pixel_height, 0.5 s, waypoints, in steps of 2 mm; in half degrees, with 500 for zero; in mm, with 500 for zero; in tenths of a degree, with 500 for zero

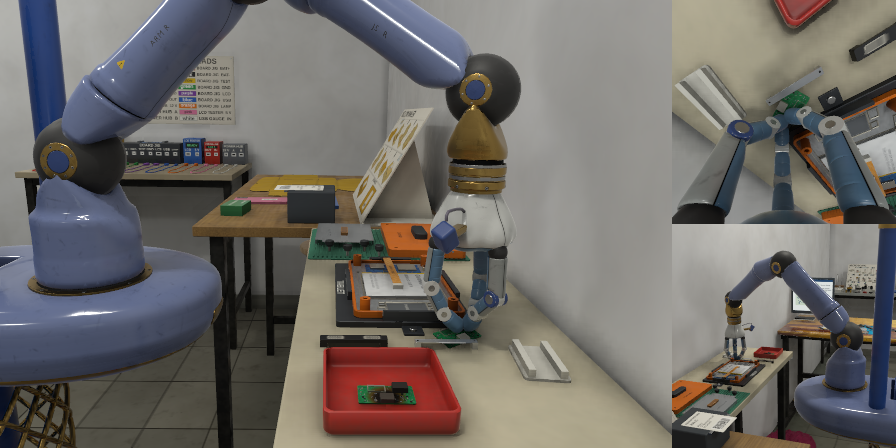R 153 226 523, 1 100 0, -46 0 89, 3, tips 0 -3 144, 12 2 146, -13 4 147. Base. Camera 1047, 0 22 98, 100 -1 0

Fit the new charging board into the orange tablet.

R468318411500510500497t500504497i488497494m514495492 B500500500
